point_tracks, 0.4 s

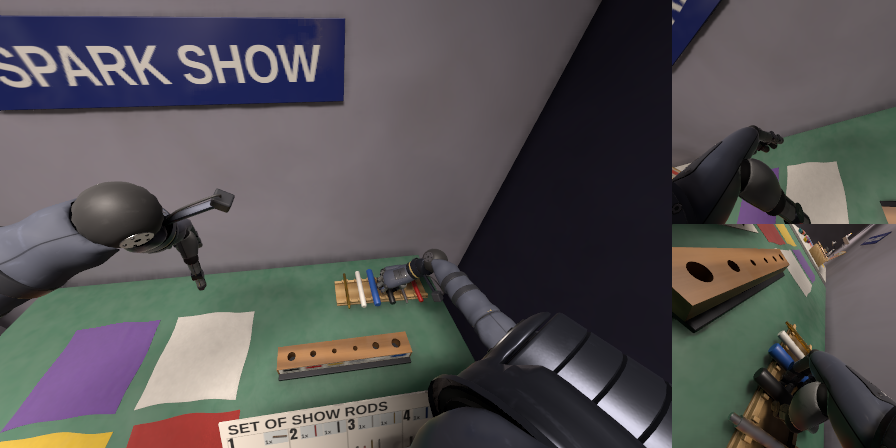R 196 245 830, -3 58 81, -99 7 -8, 14, tips 16 31 124, 21 60 125, 5 62 125, -12 61 122, -27 58 109. L -277 76 449, 0 77 64, 50 56 -66, 96, tips 15 12 123, 21 -106 124, 4 -106 125, -13 -107 122, -28 -104 102. Base. Head -30 40. Camera 1551, 0 -77 -64
0: (396.0, 276.6, 0.733)
1: (392.5, 288.8, 0.831)
2: (383.4, 289.6, 0.828)
3: (0.016, 0.031, 0.124)
4: (0.021, 0.060, 0.125)
5: (0.005, 0.062, 0.125)
6: (-0.012, 0.061, 0.122)
7: (-0.027, 0.058, 0.109)
10: (167.9, 213.6, 0.371)
11: (199.7, 282.2, 0.410)
12: (194.1, 243.3, 0.487)
13: (0.015, 0.012, 0.123)
14: (0.021, -0.106, 0.124)
15: (0.004, -0.106, 0.125)
16: (-0.013, -0.107, 0.122)
17: (-0.028, -0.104, 0.102)
base: (0.000, 0.000, 0.000)
head: (-0.529, 0.699)

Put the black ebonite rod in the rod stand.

0: (398.7, 269.0, 0.704)
1: (392.9, 282.8, 0.802)
2: (387.3, 283.3, 0.801)
3: (0.018, 0.058, 0.113)
4: (0.020, 0.043, 0.118)
5: (0.005, 0.053, 0.122)
6: (-0.012, 0.056, 0.120)
